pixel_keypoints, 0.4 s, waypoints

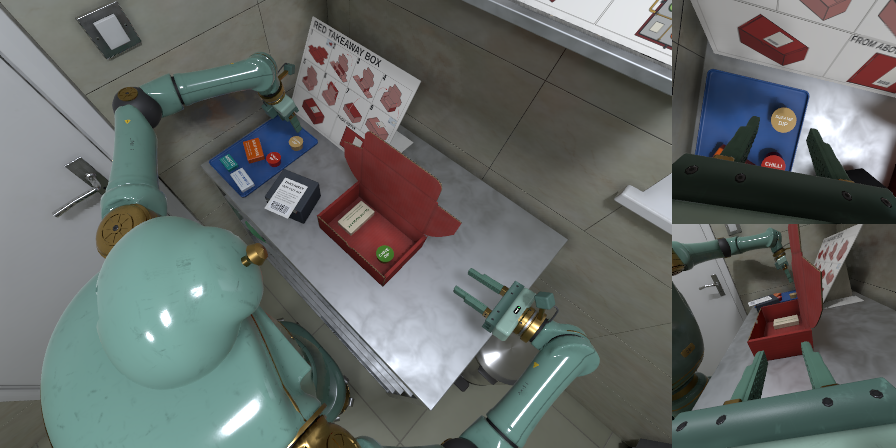R 289 130 694, -68 -50 53, 70 -65 29, 45. L -141 -314 966, 22 29 93, 68 63 -36, 62. Base. Camera 1670, -4 -46 -89

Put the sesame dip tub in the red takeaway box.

R682639501620602500637571500 L442322533465369528448347530 B500500500
